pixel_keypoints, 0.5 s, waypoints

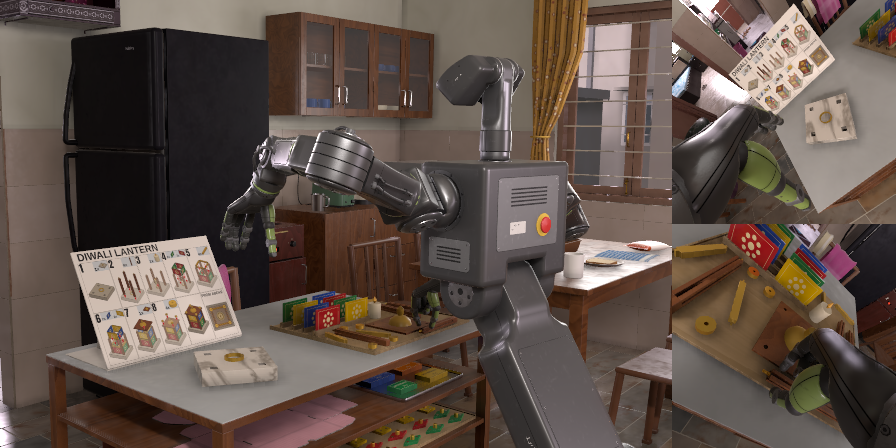R 247 273 2141, -1 99 12, -77 -8 64, 14, tips 15 26 124, 15 67 126, 6 44 75, -10 40 66, -22 39 59. L -165 49 1593, -1 99 13, 64 11 -76, 96, tips 15 12 123, 21 -106 124, 4 -106 125, -13 -107 122, -28 -104 102. Base. Camera 574, 1 -99 -12

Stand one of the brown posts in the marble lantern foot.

R589589500594654498581650501t500500500i500501500m500500500r500500500l500500500 L419447500
